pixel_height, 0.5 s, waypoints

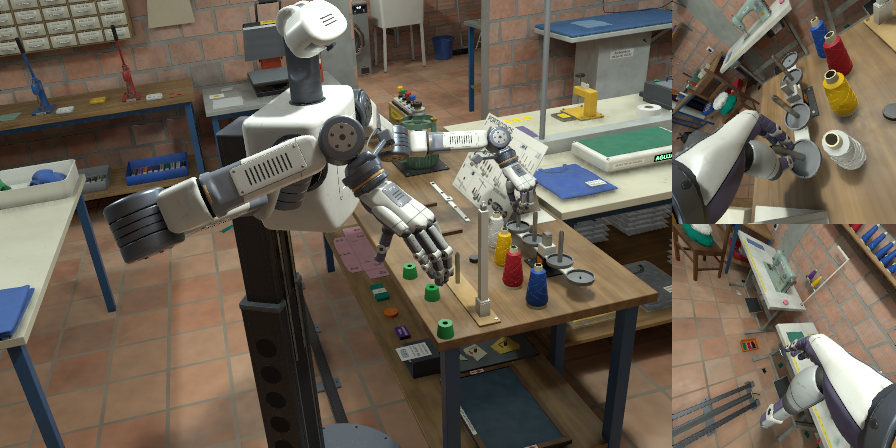R 71 500 860, 0 100 -1, 82 0 -57, 96, tips 15 -12 123, 21 106 124, 4 106 125, -13 107 122, -28 104 102. L 478 859 1752, 3 100 3, -53 -1 85, 4, tips 16 -36 124, 24 -55 126, 6 -54 125, -10 -43 56, -22 -42 51. Base. Camera 976, -4 44 90, 100 10 0

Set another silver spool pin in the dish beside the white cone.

R411262475t500500500 L518208118501567501496t501488496i498507498m500504498r500500500l501501500 B500500500
